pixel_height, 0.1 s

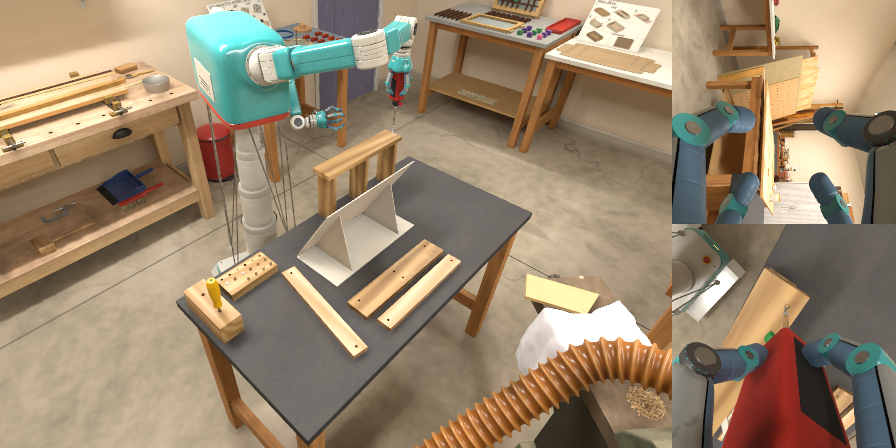R 225 625 1480, -2 100 -1, 54 0 -84, 35, tips 0 -23 122, 25 0 122, 0 25 123, -24 0 122. L 31 935 1889, 97 -2 23, -17 -71 68, 56, tips 0 34 123, 34 0 123, 0 -35 123, -35 0 123. Base. Camera 1033, 0 65 76, 100 -1 0

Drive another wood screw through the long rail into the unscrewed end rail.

R396089409500500500485t500532478i457503464m501454461r543503464 L340116099500500500499t500501500i500500500m500500500r500500500
